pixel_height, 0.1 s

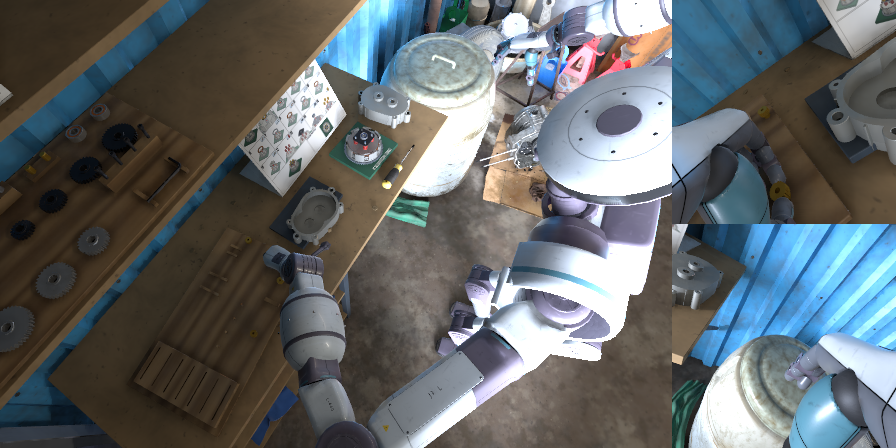R 560 1033 1072, 1 100 0, -68 0 73, 119, tips 21 -14 152, 30 130 154, 6 130 155. L -218 1171 410, 0 100 0, 84 0 -55, 6, tips 24 -38 133, 27 -74 135, 9 -54 90. Base. Camera 1185, -5 90 43, 100 5 0

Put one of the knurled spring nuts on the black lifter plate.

R512069151t500500500 L285268017500500500494t501494498i501506497m500500496 B500500500
